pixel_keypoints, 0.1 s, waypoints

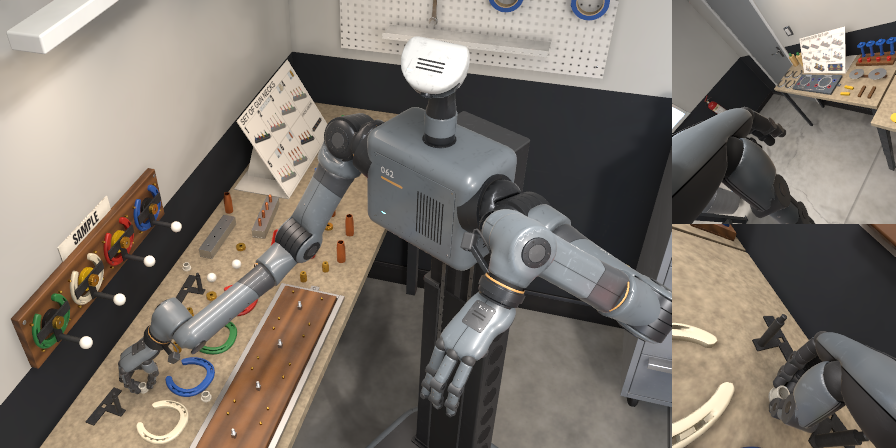R -467 389 1842, 4 78 63, -98 15 -12, 12, tips 17 31 123, 25 60 125, 6 60 125, -13 40 63. L 181 220 1135, 3 78 63, 71 -46 54, 96, tips 17 13 122, 29 -106 123, 6 -107 125, -18 -107 121. Base. Camera 2318, -3 -78 -63

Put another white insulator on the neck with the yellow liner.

R297689500312738500303739500t501508498i500496499m500495498r500500498 L626634500 B501500500
